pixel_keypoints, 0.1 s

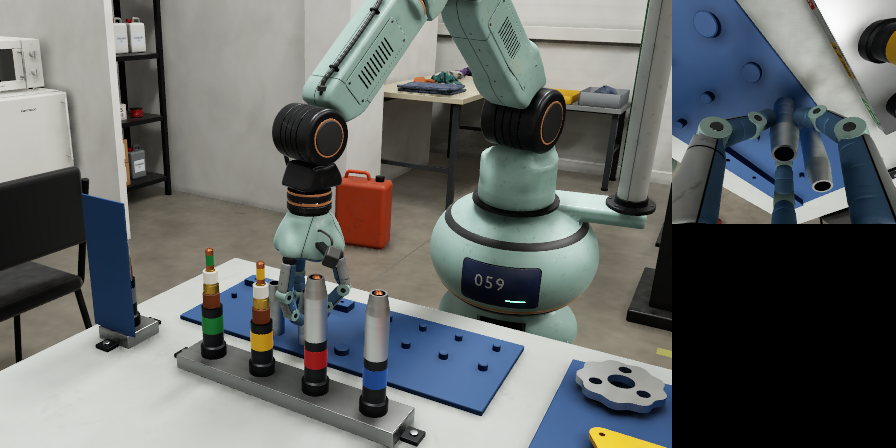R -39 122 930, -2 95 32, -99 -7 15, 20, tips 0 -17 146, 16 9 146, -16 10 146. Base. Camera 469, 2 -95 -32

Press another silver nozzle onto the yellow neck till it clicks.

R471491492480614494462611491t500522488i472484481m527484481 B500500500
